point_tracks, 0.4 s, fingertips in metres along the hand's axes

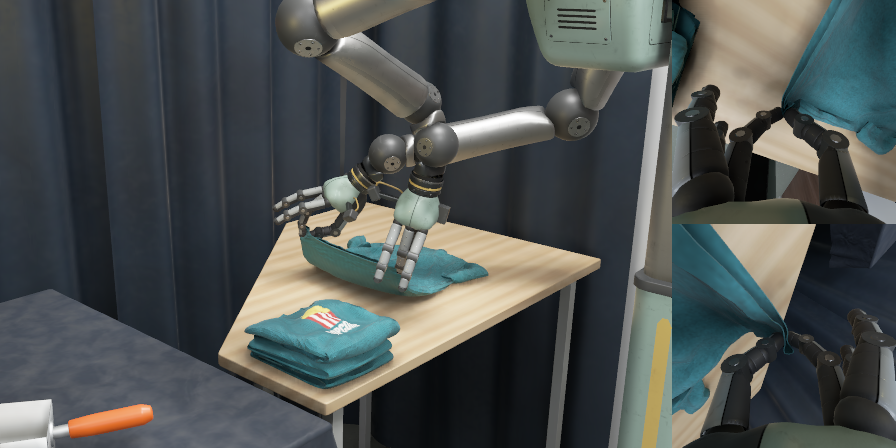R -55 16 1704, -67 65 35, -73 -51 -46, 0, tips 0 -8 145, 23 77 145, 0 8 148, -23 78 145. L 123 71 1530, -21 89 41, 34 -33 88, 0, tips 0 10 145, 23 -78 146, 0 -7 149, -23 -77 145. Base. Camera 1353, 1 -96 -29
0: (347.8, 191.9, 1.662)
1: (311.4, 233.5, 1.709)
2: (304.1, 228.6, 1.700)
3 thumb: (0.000, -0.008, 0.145)
4 index: (0.023, 0.077, 0.145)
5 middle: (0.000, 0.008, 0.148)
6 ring: (-0.023, 0.078, 0.145)
10: (418.6, 203.1, 1.481)
11: (403.6, 260.1, 1.539)
12: (400.7, 264.1, 1.521)
13 thumb: (0.000, 0.010, 0.145)
14 index: (0.023, -0.078, 0.146)
15 middle: (0.000, -0.007, 0.149)
16 ring: (-0.023, -0.077, 0.145)
base: (0.000, 0.000, 0.000)

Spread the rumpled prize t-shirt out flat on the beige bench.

0: (346.0, 194.1, 1.660)
1: (310.2, 236.3, 1.707)
2: (302.6, 231.4, 1.697)
3 thumb: (0.000, 0.021, 0.127)
4 index: (0.023, 0.078, 0.145)
5 middle: (0.000, -0.035, 0.116)
10: (417.2, 206.7, 1.480)
11: (401.7, 263.9, 1.536)
12: (398.8, 267.8, 1.519)
13 thumb: (0.000, -0.004, 0.139)
14 index: (0.023, -0.077, 0.146)
15 middle: (0.000, 0.018, 0.135)
